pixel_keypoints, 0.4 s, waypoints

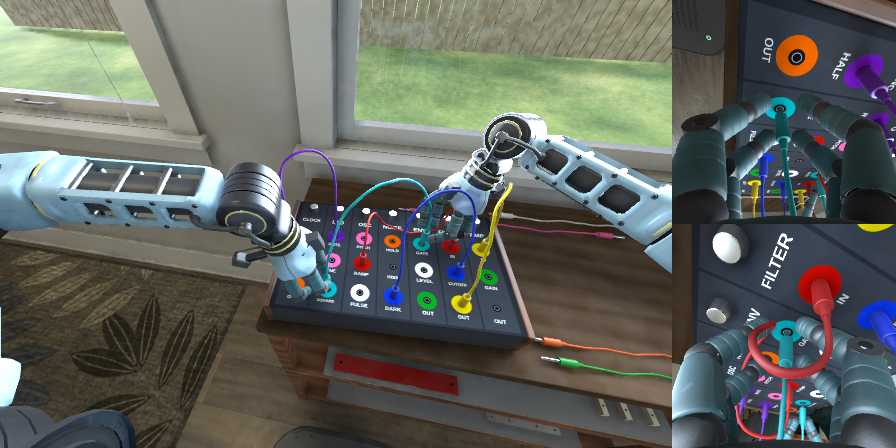R 204 12 571, -31 66 68, 32 75 -58, 19, tips 19 -18 131, 19 17 131, -19 19 132, -19 -19 131. L -37 97 494, 28 56 78, -12 -78 61, 20, tips 19 18 131, 19 -18 131, -19 -15 132, -19 15 133. Base. Camera 539, 0 -67 -75

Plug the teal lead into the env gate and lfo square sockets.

R630430487592491490604514480t500500500i500501500m500499500r500501500 L453514492479562483479587485t500500500i500500500m500496499r500505499 B500500500
